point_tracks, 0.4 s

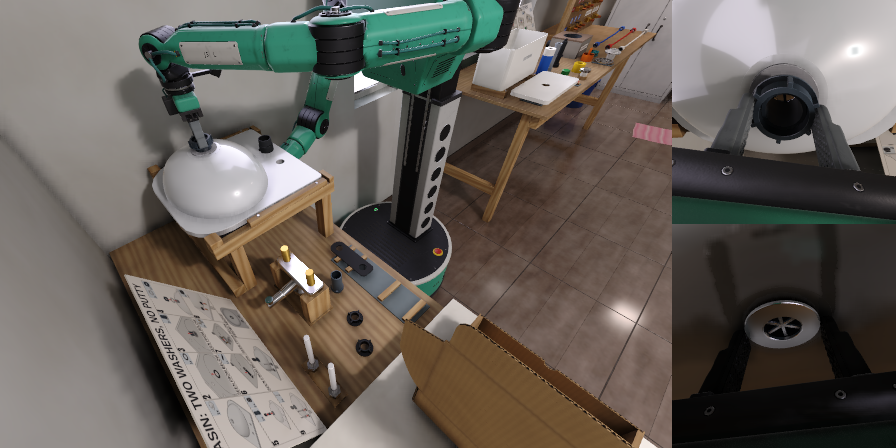R -347 -171 846, -34 -40 -85, -74 -45 50, 62. L -350 -221 798, 5 71 70, 50 60 -63, 50. Base. Camera 751, -5 -71 -70
0: (234.4, 182.4, 0.949)
1: (215.5, 165.5, 0.826)
2: (199.5, 154.9, 0.867)
10: (180.1, 89.7, 0.714)
11: (201.7, 142.8, 0.776)
12: (195.7, 131.4, 0.820)
base: (0.000, 0.000, 0.000)

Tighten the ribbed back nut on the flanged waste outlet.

0: (234.0, 181.6, 0.946)
1: (213.7, 163.4, 0.826)
2: (200.1, 154.5, 0.861)
10: (180.0, 89.9, 0.713)
11: (202.5, 144.7, 0.770)
12: (195.0, 130.3, 0.825)
